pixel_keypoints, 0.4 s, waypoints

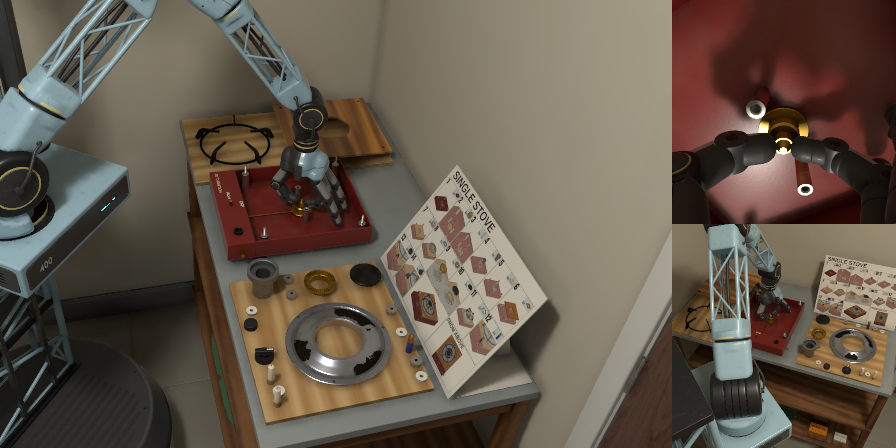R -85 -51 1890, -8 75 65, 97 22 -14, 12, tips 0 -19 157, 30 100 174, 0 16 159, -30 100 174. Base. Camera 1247, 8 -75 -65

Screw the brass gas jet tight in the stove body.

R468411500459463503471473497t500499500i500503499m500501500r500502498 B500500500
